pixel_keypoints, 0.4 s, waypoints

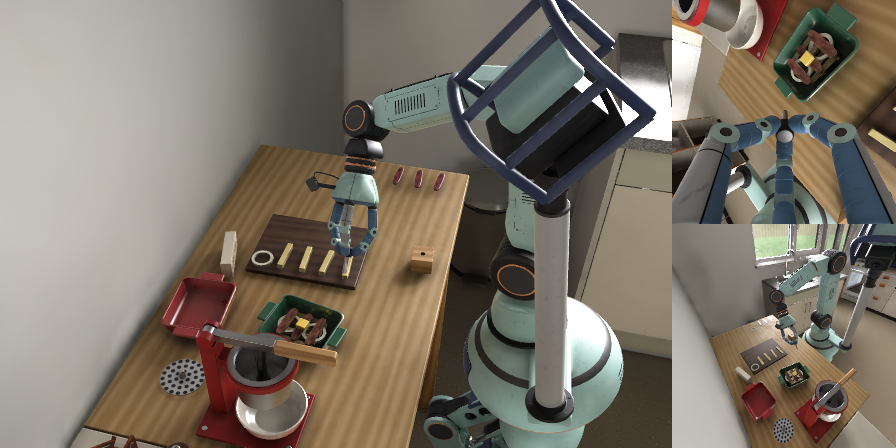R 22 49 1417, -15 99 3, 24 1 97, 12, tips 0 -12 146, 12 7 146, -14 9 146. Base. Camera 1122, -1 -76 -64

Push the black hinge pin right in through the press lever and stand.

R475479488458561455461567446t500516491i480488487m520488487
